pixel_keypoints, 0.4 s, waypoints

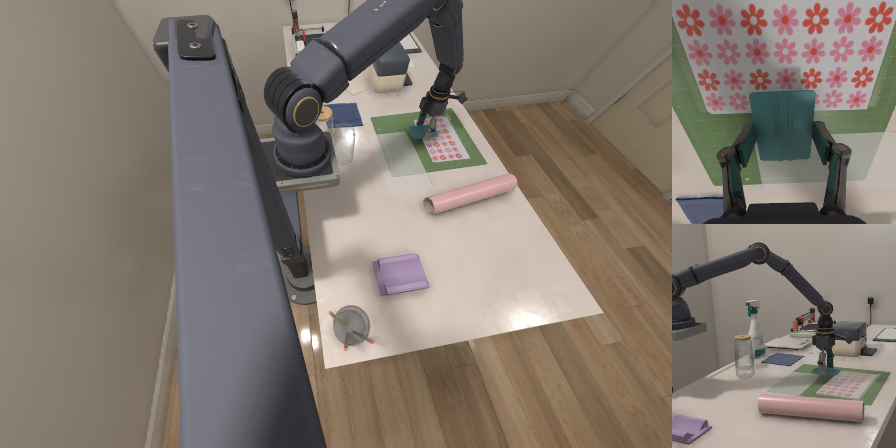R 336 -359 857, -1 47 88, 16 87 -47, 70. Camera 637, 0 -47 -89

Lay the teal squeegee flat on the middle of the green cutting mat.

R602326534586357527593378535
